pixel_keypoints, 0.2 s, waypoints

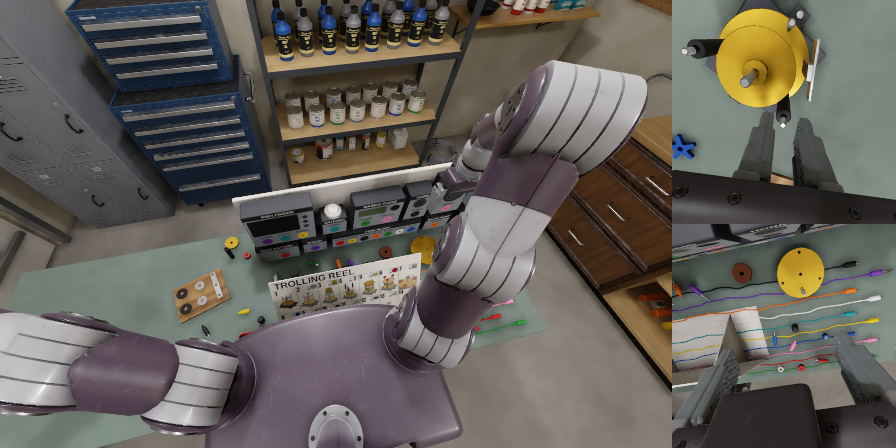R 305 -53 680, 0 54 84, 98 -18 12, 94. L -666 337 678, -1 55 84, -68 -62 40, 22. Base. Camera 896, 0 -54 -84

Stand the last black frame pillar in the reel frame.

R631421500592474500631463500 L220650495259655495264673495 B500500500
